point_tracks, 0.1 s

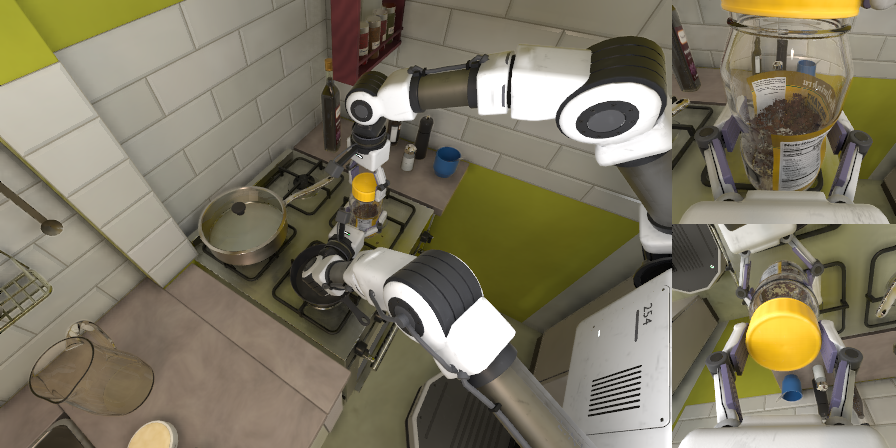R 70 -85 697, 6 58 81, -71 -55 44, 65. L 80 -37 778, 50 -68 53, 86 38 -33, 76. Camera 773, -2 -61 -80
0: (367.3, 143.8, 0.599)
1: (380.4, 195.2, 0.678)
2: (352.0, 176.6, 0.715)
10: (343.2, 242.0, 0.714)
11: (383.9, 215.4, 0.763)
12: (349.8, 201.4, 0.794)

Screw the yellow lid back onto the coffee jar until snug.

0: (367.4, 143.8, 0.599)
1: (378.4, 194.5, 0.679)
2: (354.0, 177.3, 0.713)
10: (345.0, 242.3, 0.711)
11: (382.3, 213.6, 0.764)
12: (351.0, 201.8, 0.790)
